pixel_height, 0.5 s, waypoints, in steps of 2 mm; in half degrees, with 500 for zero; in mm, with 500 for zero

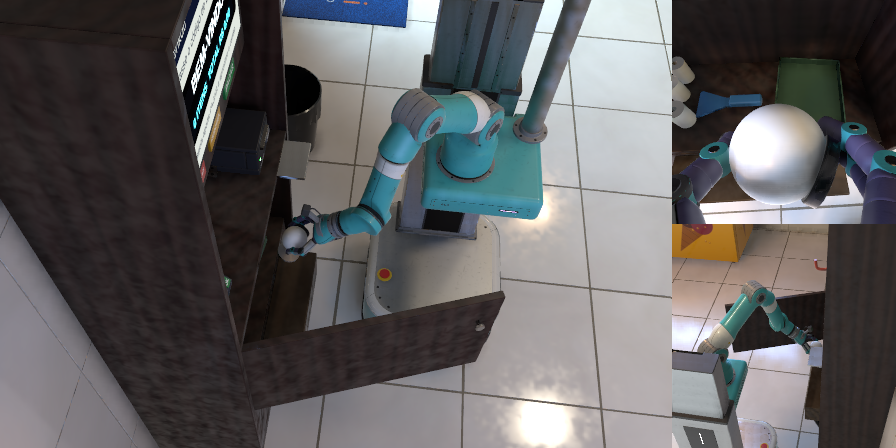R -75 1427 916, -78 62 13, 14 -4 99, 55, tips 0 -37 122, 10 29 123, -10 36 123. Camera 2234, 2 83 56, 100 -2 0

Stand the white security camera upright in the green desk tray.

R243244341497544492485t500527494i500485497m500474495
